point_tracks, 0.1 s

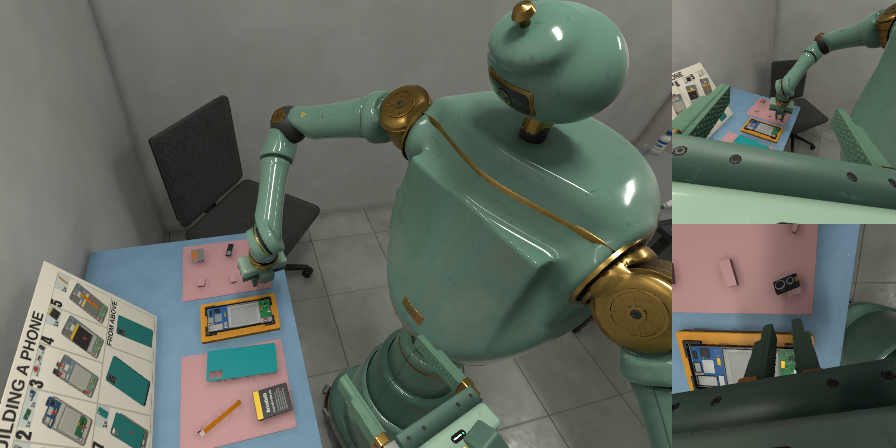R -205 151 1027, -22 55 81, 88 -25 41, 18. L 64 173 466, -53 -56 64, 84 -24 49, 110. Base. Camera 898, 9 -71 -70
0: (261.8, 258.0, 0.930)
1: (251.9, 281.5, 1.019)
2: (265.6, 277.1, 1.034)
10: (460.1, 458.5, 0.390)
11: (425.5, 344.0, 0.498)
12: (343.1, 389.4, 0.434)
base: (0.000, 0.000, 0.000)

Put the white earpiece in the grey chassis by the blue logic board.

0: (262.3, 249.3, 0.954)
1: (249.6, 269.7, 1.045)
2: (263.1, 264.4, 1.064)
10: (460.4, 457.9, 0.390)
11: (425.7, 343.6, 0.499)
12: (343.3, 388.9, 0.435)
